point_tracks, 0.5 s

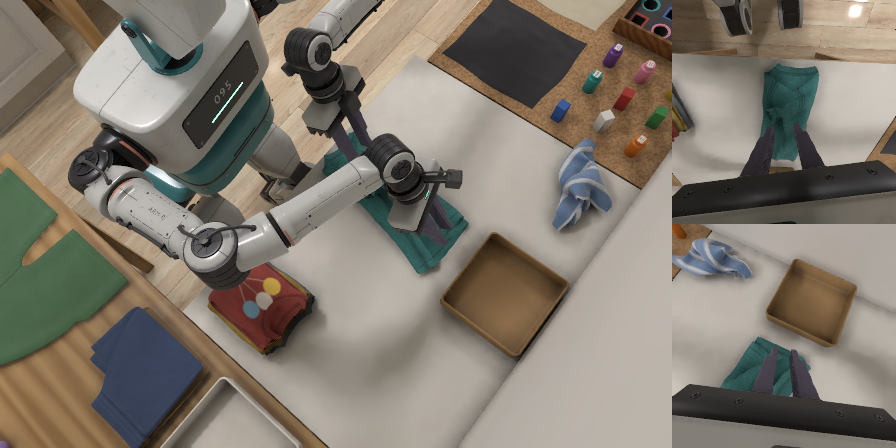R 203 15 1024, 46 45 76, -38 88 -29, 22. L 46 -146 1058, 35 51 79, 50 -81 30, 35. Base. Camera 1065, -10 -35 -93
0: (419.4, 200.8, 0.933)
1: (444.5, 221.5, 1.030)
2: (437.4, 240.8, 1.018)
10: (337.3, 107.6, 0.963)
11: (365.1, 138.2, 1.066)
12: (351.6, 159.7, 1.049)
base: (0.000, 0.000, 0.000)

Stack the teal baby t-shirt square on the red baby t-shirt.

0: (408.6, 218.6, 0.908)
1: (427.1, 230.4, 1.017)
2: (426.4, 251.4, 1.003)
10: (358.5, 75.6, 0.958)
11: (375.5, 105.5, 1.072)
12: (368.2, 129.9, 1.048)
